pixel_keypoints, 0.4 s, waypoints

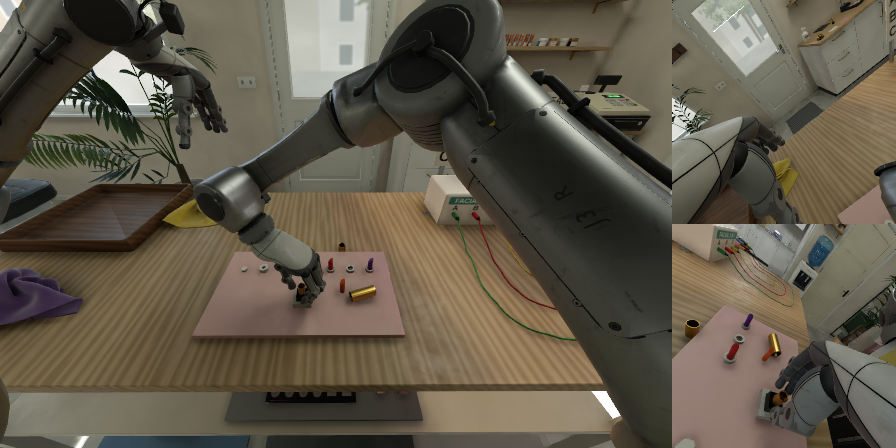R -74 132 479, -1 81 58, 95 19 -24, 25, tips 15 30 134, 25 71 136, 6 71 135, -11 72 131. L -264 -184 457, 0 81 58, -5 58 -81, 104, tips 9 10 133, 25 -112 135, 7 -113 135, -11 -113 131. Camera 450, 0 -81 -59

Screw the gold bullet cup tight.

R459527495454600459475583534t499500500i500500500 L347254501352377501384353501
